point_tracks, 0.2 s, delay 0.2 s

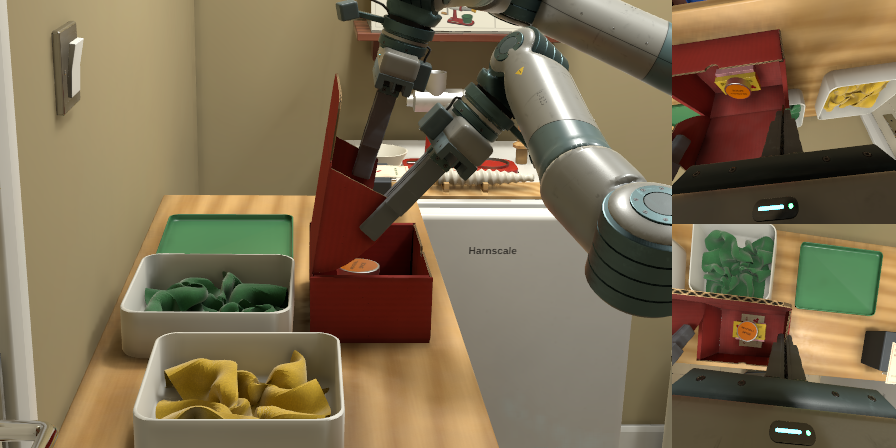R 36 -76 1503, -29 91 29, 1 -30 96, 2. L 44 2 1327, -68 71 19, 5 30 -95, 2. Base. Camera 544, 1 -95 -30
0: (389.4, 81.6, 1.469)
1: (361.9, 168.5, 1.492)
2: (361.7, 164.4, 1.513)
10: (443.1, 152.1, 1.305)
11: (372.9, 227.6, 1.317)
12: (371.4, 221.9, 1.338)
base: (0.000, 0.000, 0.000)

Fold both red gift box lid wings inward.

0: (431.3, 114.1, 1.482)
1: (378.2, 187.4, 1.501)
2: (377.7, 183.6, 1.521)
10: (474.0, 197.8, 1.321)
11: (385.2, 248.2, 1.326)
12: (383.8, 242.6, 1.345)
